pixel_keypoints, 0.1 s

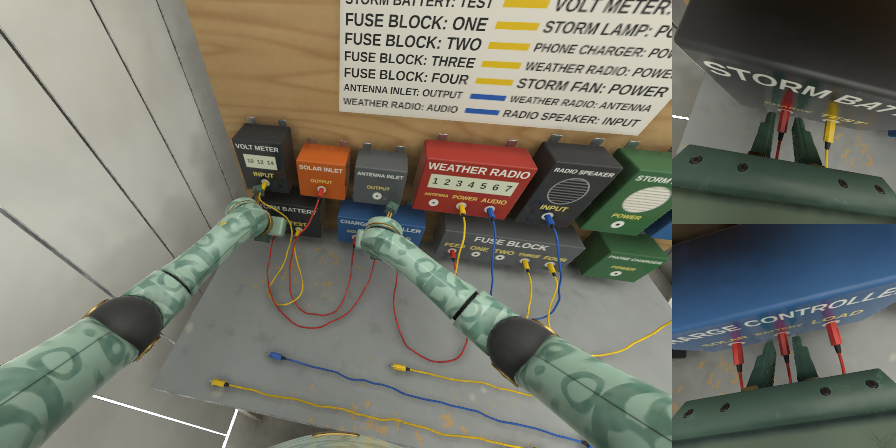R 117 58 757, 11 14 98, 98 13 -12, 23. L -179 17 794, 9 15 99, 98 13 -11, 23. Base. Head 0 47. Camera 1476, 0 -68 -74

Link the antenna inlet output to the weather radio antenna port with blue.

R542525483532528486547531486 L423498487 B500500500
